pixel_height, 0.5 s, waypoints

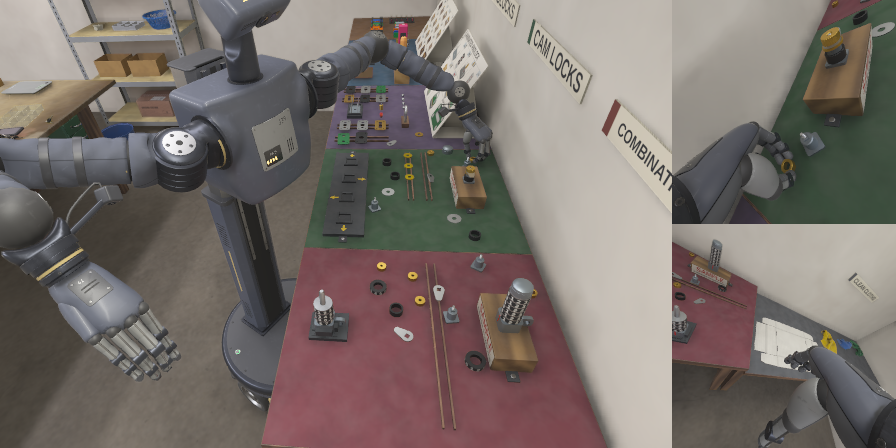R -300 480 314, 0 100 0, 85 0 -53, 96, tips 15 -12 123, 21 106 124, 4 106 125, -13 107 122, -28 104 102. L 431 739 1158, 0 100 0, -67 0 74, 14, tips 15 -33 124, 23 -62 125, 6 -63 125, -10 -40 59, -21 -40 53. Camera 753, -3 66 75, 100 5 0

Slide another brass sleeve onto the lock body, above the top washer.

R142337273t500500500r500500500 L473149048500500500486t501491498i499504499m500505498r500499498l500499498
